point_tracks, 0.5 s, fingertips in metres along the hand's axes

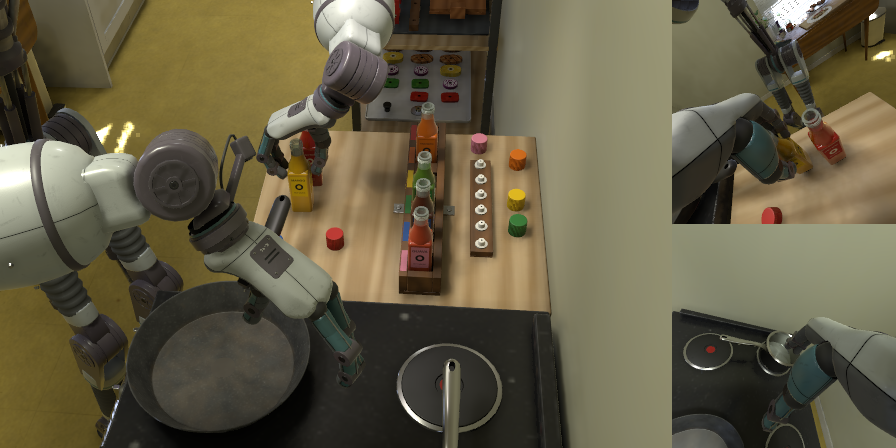R -41 133 944, 6 70 71, 83 36 -42, 119, tips 21 -14 152, 30 130 154, 6 130 155. L -69 -108 1495, 6 70 71, 99 2 -10, 42, tips 21 -26 153, 33 -89 155, 9 -88 154. Base. Camera 1084, -5 -70 -71
0: (289.9, 268.8, 0.859)
1: (252.9, 312.4, 0.973)
2: (349.4, 362.4, 0.915)
3 thumb: (0.021, -0.014, 0.152)
4 index: (0.030, 0.130, 0.154)
5 middle: (0.006, 0.130, 0.155)
10: (291.6, 113.2, 1.410)
11: (314.4, 165.0, 1.492)
12: (281.3, 164.7, 1.498)
13 thumb: (0.021, -0.026, 0.153)
14 index: (0.033, -0.089, 0.155)
15 middle: (0.009, -0.088, 0.154)
base: (0.000, 0.000, 0.000)

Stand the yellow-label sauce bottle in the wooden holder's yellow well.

0: (289.4, 268.4, 0.859)
1: (252.5, 312.1, 0.973)
2: (349.0, 362.1, 0.914)
10: (291.9, 116.8, 1.415)
11: (309.3, 168.2, 1.498)
12: (287.2, 168.0, 1.503)
13 thumb: (0.022, -0.039, 0.152)
14 index: (0.033, -0.081, 0.154)
15 middle: (0.008, -0.080, 0.153)
